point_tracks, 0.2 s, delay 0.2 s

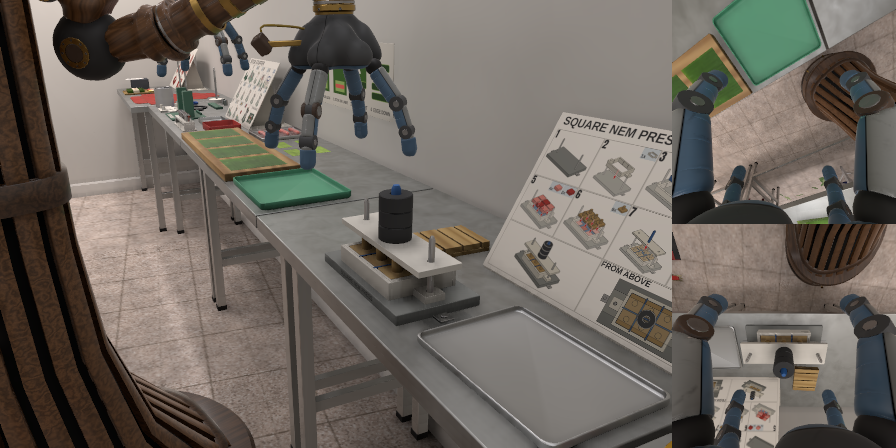R 2 -124 858, 3 94 33, 36 -32 88, 195, tips 0 -110 179, 110 0 179, 0 110 179, -110 0 179. L -317 -381 1383, 2 94 33, 63 25 -73, 195, tips 0 110 179, 110 0 179, 0 -110 179, -110 0 179. Base. Camera 424, -2 -94 -34
0: (334.3, 57.5, 0.818)
1: (307.6, 156.0, 0.763)
2: (359.4, 128.1, 0.952)
3: (0.000, -0.110, 0.179)
4: (0.110, 0.000, 0.179)
5: (0.000, 0.110, 0.179)
6: (-0.110, 0.000, 0.179)
10: (199.1, 13.0, 1.343)
11: (226.1, 67.8, 1.304)
12: (184.5, 63.9, 1.462)
13: (0.000, 0.110, 0.179)
14: (0.110, 0.000, 0.179)
15: (0.000, -0.110, 0.179)
16: (-0.110, 0.000, 0.179)
base: (0.000, 0.000, 0.000)

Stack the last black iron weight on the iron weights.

done
